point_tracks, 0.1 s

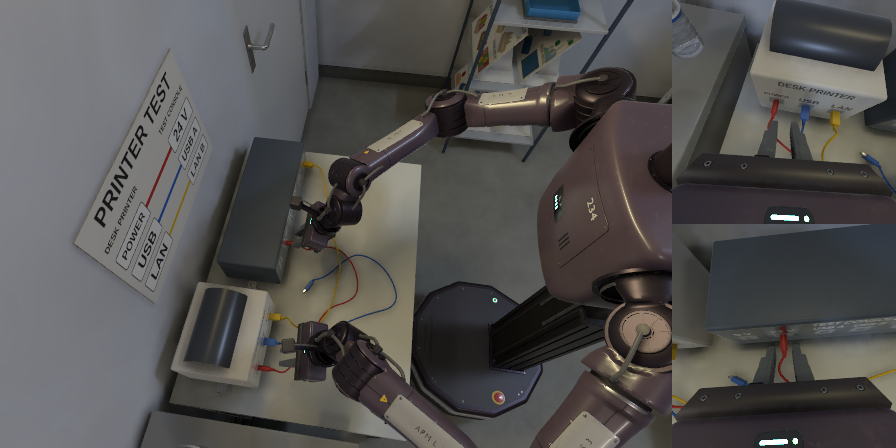R -97 38 1043, -54 33 77, 14 -87 47, 23. L -109 291 884, -62 34 70, 3 -89 46, 17. Base. Camera 1027, 0 -47 -88
0: (321.6, 222.6, 0.951)
1: (296.0, 245.2, 1.033)
2: (299.0, 230.5, 1.053)
10: (317.7, 349.0, 0.800)
11: (285.9, 347.1, 0.892)
12: (284.4, 364.7, 0.875)
base: (0.000, 0.000, 0.000)

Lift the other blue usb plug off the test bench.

0: (333.4, 213.2, 0.926)
1: (305.9, 238.6, 1.006)
2: (308.3, 223.8, 1.027)
10: (319.6, 327.6, 0.818)
11: (288.2, 332.7, 0.908)
12: (289.3, 349.7, 0.891)
